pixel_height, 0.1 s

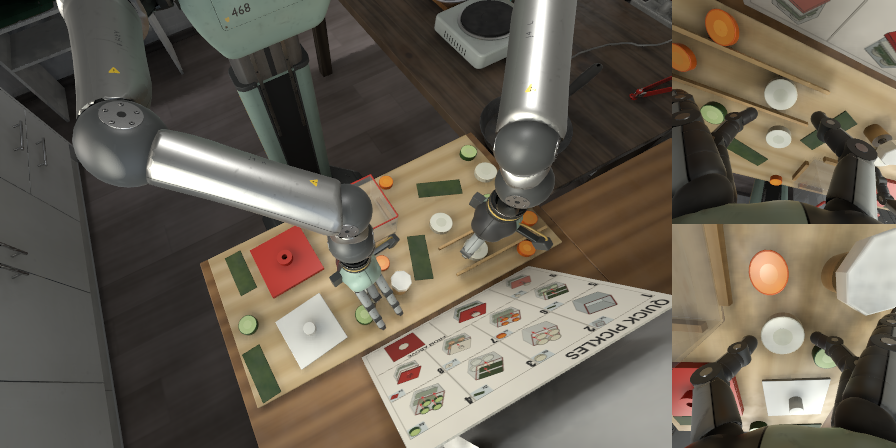R -22 728 209, 2 100 -2, 60 -3 -80, 62, tips 0 -41 145, 23 101 130, 0 39 146, -23 101 130. L 234 678 280, 1 100 4, -72 4 -69, 63, tips 0 41 145, 23 -100 132, 0 -39 147, -23 -100 132. Base. Camera 761, -9 90 44, 99 10 0

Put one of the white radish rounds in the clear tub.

R359282024500500500501i500502498m500500500r500502498 L479238083500500500501t500500500i500497497m500499500r500497497 B500500500
